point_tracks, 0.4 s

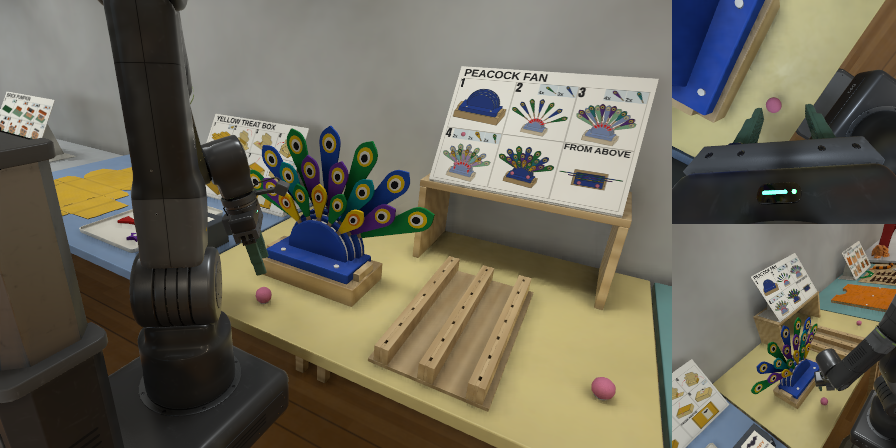R -155 76 921, 23 88 41, 8 40 -91, 60. Base. Camera 557, 3 -92 -40
0: (242.1, 207.4, 0.872)
1: (261.6, 250.6, 0.957)
2: (258.8, 269.0, 0.884)
base: (0.000, 0.000, 0.000)

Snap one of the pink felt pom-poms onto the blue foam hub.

0: (242.3, 211.8, 0.876)
1: (261.6, 254.3, 0.961)
2: (258.9, 273.0, 0.888)
